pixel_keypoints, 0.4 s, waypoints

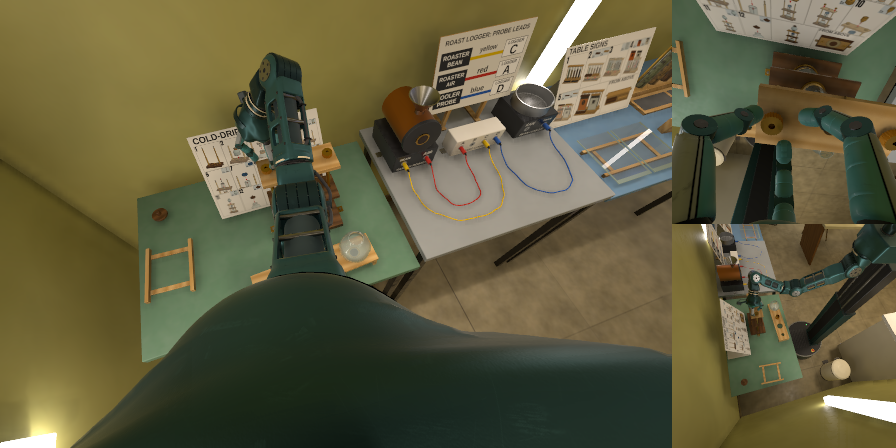R -176 -174 762, 0 47 88, 100 3 -1, 42, tips 0 -34 152, 23 13 152, -23 14 152. Base. Camera 1661, 0 -47 -88

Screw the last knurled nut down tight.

R419350493421406489438400498t500511497i490495496m510494497 B500500500
